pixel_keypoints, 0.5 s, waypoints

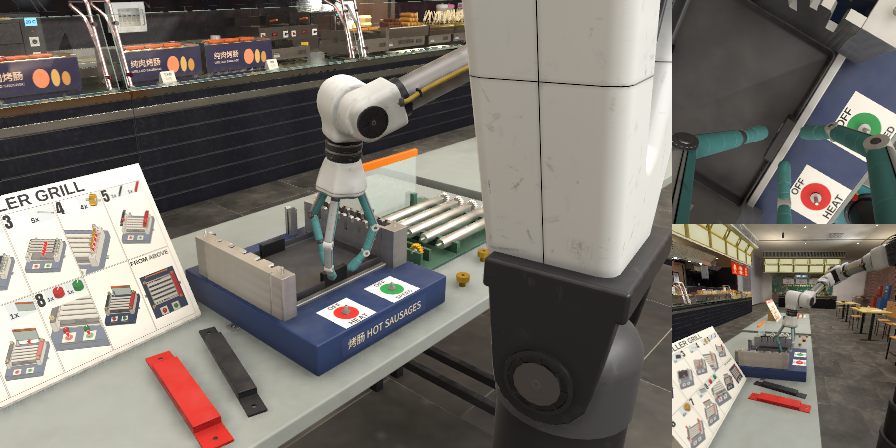R 1 74 1033, -5 89 45, 69 35 -63, 40, tips 0 -27 199, 23 13 199, -23 13 200. Base. Camera 1326, -2 -93 -37

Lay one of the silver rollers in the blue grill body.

R526395498529480507526505487t500498500i502501500m498501500 B500500500
